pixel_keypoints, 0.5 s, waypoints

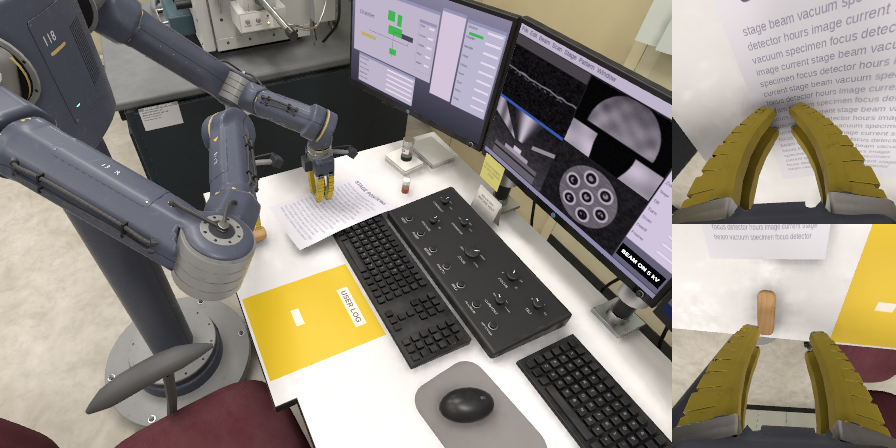R -215 -17 1051, 0 69 72, 40 66 -63, 62. L -45 -87 1288, 0 70 72, 38 66 -64, 16. Camera 1616, 0 -70 -72

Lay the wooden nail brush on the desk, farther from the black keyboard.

R402430500405473498415503502 L483409505486462507483453502
